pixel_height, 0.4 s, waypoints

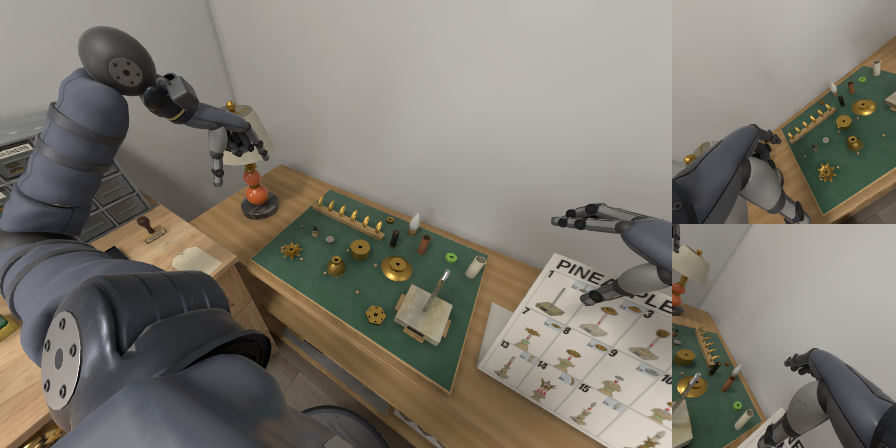R 358 286 212, -5 87 50, -9 -50 86, 96, tips 15 -12 123, 21 106 124, 4 106 125, -13 107 122, -28 104 102. L -191 263 426, 4 100 -3, -61 1 -79, 72, tips 15 12 123, 15 -105 124, 6 -43 75, -10 -40 66, -22 -39 60. Base. Camera 612, 0 71 70, 100 0 0

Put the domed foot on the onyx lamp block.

R576257326t500500500i500500500m500500500r500500500l500500500 L299190245479488468501t500500500i500500500m500499500r500500500l500500500 B500500500
